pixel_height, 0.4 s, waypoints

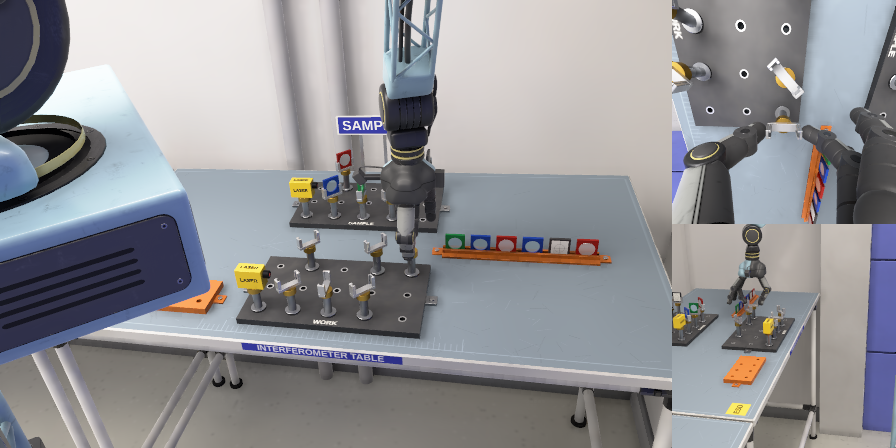R 83 639 979, 0 100 4, 23 -4 97, 46, tips 0 -36 176, 30 95 176, 0 34 178, -30 94 177. Base. Camera 737, -5 52 85, 100 10 0

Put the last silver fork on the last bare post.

R410236101500499498512t500493500i500516491m500507500r500516491 B500500500
